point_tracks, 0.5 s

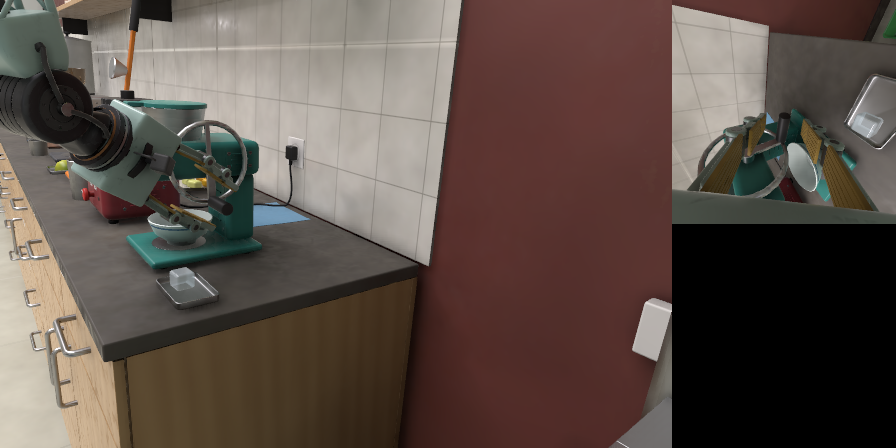R -222 -40 861, 38 30 88, -49 87 -9, 70. Camera 372, 6 -95 -29
0: (166.1, 174.8, 0.756)
1: (224.5, 179.1, 0.865)
2: (199.0, 222.4, 0.857)

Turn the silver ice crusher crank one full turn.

0: (142.1, 152.4, 0.656)
1: (211.5, 160.7, 0.766)
2: (182.4, 209.4, 0.757)
